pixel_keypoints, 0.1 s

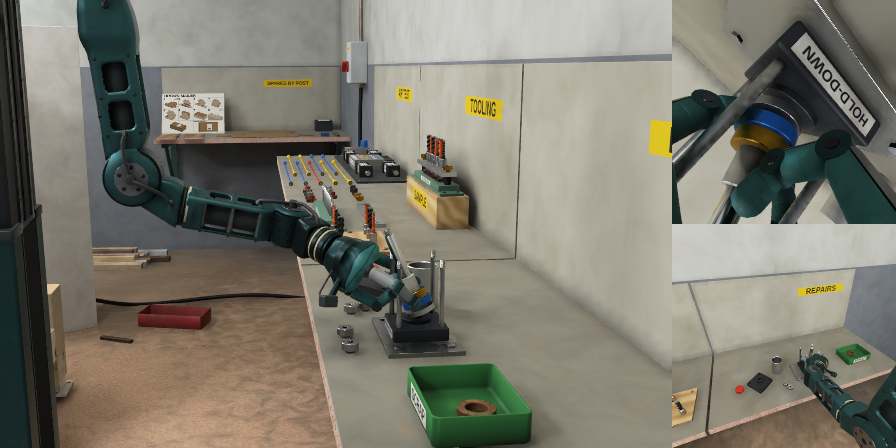R 118 133 1272, 80 60 10, -20 11 97, 43, tips 0 -35 144, -19 -11 99, -28 16 155. Base. Camera 433, -1 -98 -20

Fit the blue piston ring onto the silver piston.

R512557501574623507566622496t500505499i500500500m509495497 B500500500
